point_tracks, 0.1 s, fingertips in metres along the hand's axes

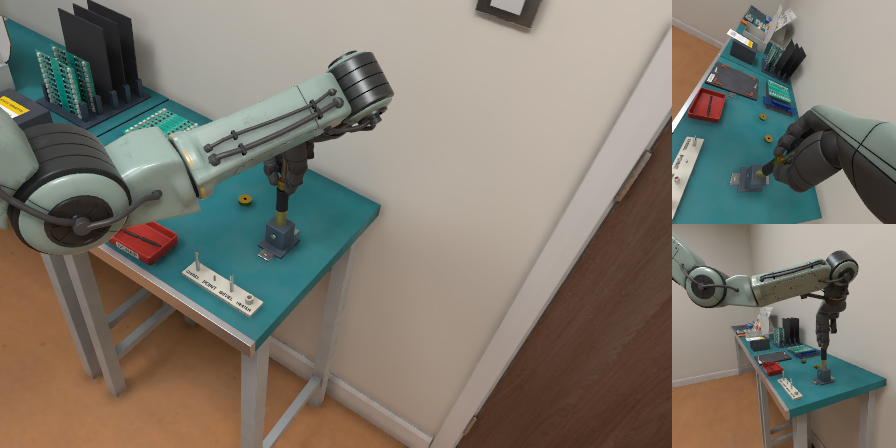R -83 -72 862, -13 72 68, -52 -64 57, 9, tips 18 41 148, 31 70 150, 7 68 149, -13 48 76. Camera 702, 13 -72 -69
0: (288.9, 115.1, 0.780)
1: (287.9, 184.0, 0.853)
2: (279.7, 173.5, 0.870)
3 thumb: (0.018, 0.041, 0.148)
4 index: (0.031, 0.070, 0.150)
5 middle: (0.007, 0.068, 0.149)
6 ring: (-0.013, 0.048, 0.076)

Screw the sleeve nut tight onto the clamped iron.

0: (288.2, 115.4, 0.779)
1: (283.9, 182.9, 0.854)
2: (282.2, 175.0, 0.868)
3 thumb: (0.022, 0.061, 0.141)
4 index: (0.029, 0.058, 0.146)
5 middle: (0.007, 0.061, 0.145)
6 ring: (-0.013, 0.048, 0.073)
